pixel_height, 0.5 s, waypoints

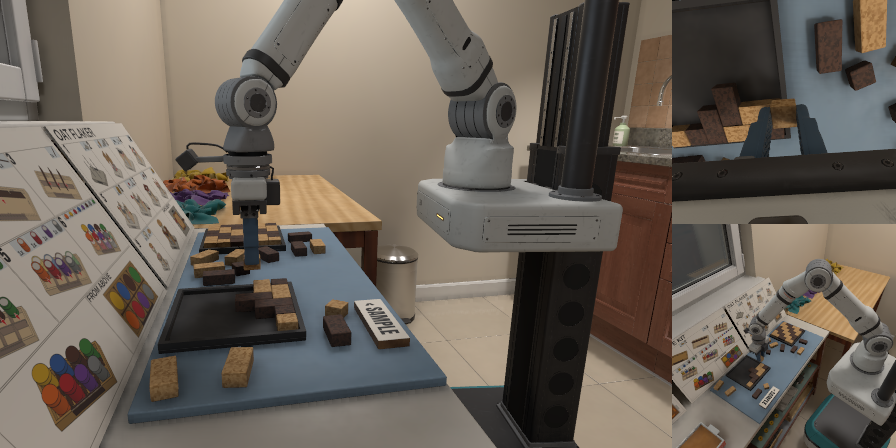R -128 201 645, 0 100 1, -19 -1 98, 24. Camera 278, 0 23 97, 100 -1 0

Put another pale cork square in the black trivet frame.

R242265063500499500476
